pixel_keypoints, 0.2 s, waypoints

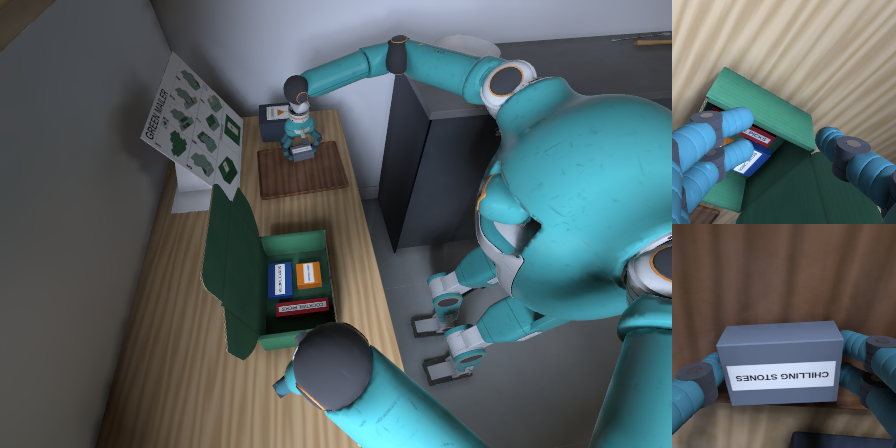R -113 -239 1039, -4 49 87, -94 26 -20, 65, tips 0 -43 145, 12 39 146, -12 39 146. L -41 218 500, -17 39 91, -78 51 -36, 40, tips 0 29 146, 12 -28 147, -12 -28 147. Base. Camera 1508, 0 -60 -80

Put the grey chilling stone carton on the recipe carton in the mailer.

R462331465474372468454380470t500511499i500491499m500491499 L482705500457724498489683502t500500500i500500500m500500500 B499500500
